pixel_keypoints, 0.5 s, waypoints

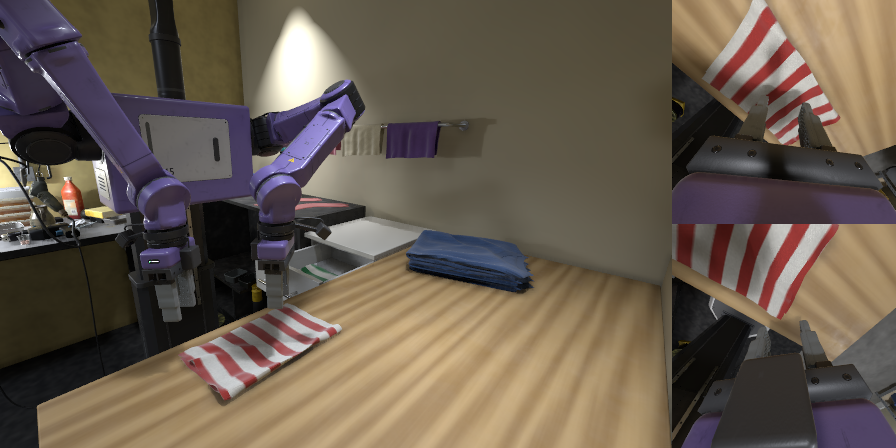R -290 154 565, 4 97 23, -2 23 -97, 44. L -114 141 603, -2 96 26, -5 26 -96, 44. Base. Camera 1230, 1 -97 -26

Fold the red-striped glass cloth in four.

R335566501367642490334669514 L377600275369713307403678303 B500500500
